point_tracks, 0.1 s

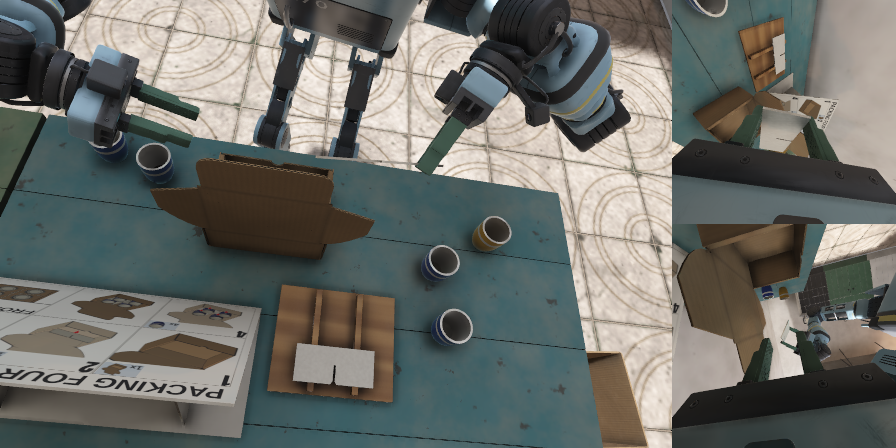R -199 -131 545, 87 27 41, 7 -90 43, 34. L 122 -81 552, -55 81 21, -15 15 -98, 55. Base. Camera 697, 16 -41 -90
0: (82.7, 87.6, 0.495)
1: (179.7, 140.6, 0.533)
2: (189.1, 107.9, 0.556)
10: (482.2, 84.5, 0.527)
11: (428.0, 162.8, 0.515)
12: (424.2, 162.6, 0.589)
base: (0.000, 0.000, 0.000)

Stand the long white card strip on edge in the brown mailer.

0: (85.6, 92.6, 0.503)
1: (181.0, 144.6, 0.541)
2: (190.1, 112.2, 0.564)
10: (433.0, 82.6, 0.569)
11: (382.8, 149.8, 0.540)
12: (385.7, 160.5, 0.611)
